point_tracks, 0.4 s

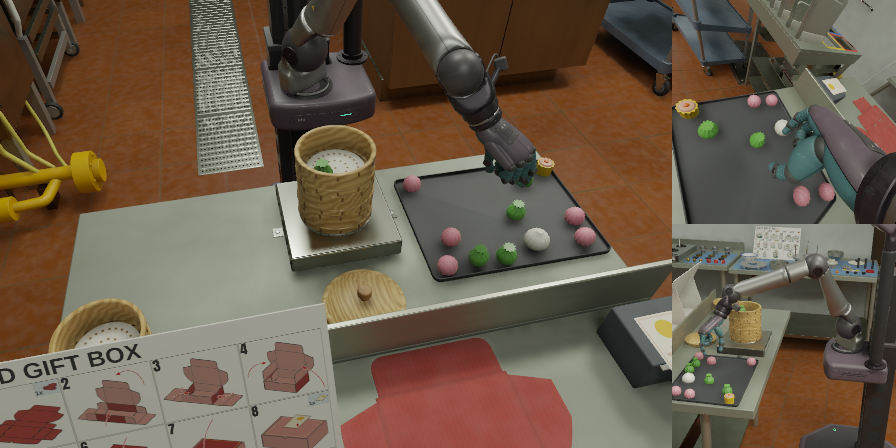R 330 -96 990, 10 57 82, 78 46 -42, 33, tips 15 14 124, 15 80 125, 6 44 74, -10 40 66, -21 39 60. Base. Camera 775, 0 -69 -72
0: (516.9, 129.2, 0.892)
1: (492.9, 168.0, 1.001)
2: (518.2, 179.4, 0.979)
3: (0.015, 0.014, 0.124)
4: (0.015, 0.080, 0.125)
5: (0.006, 0.044, 0.074)
6: (-0.010, 0.040, 0.066)
7: (-0.021, 0.039, 0.060)
base: (0.000, 0.000, 0.000)

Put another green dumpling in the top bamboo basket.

0: (532.5, 155.2, 0.935)
1: (509.7, 187.8, 1.046)
2: (534.5, 198.7, 1.024)
3: (0.015, 0.013, 0.124)
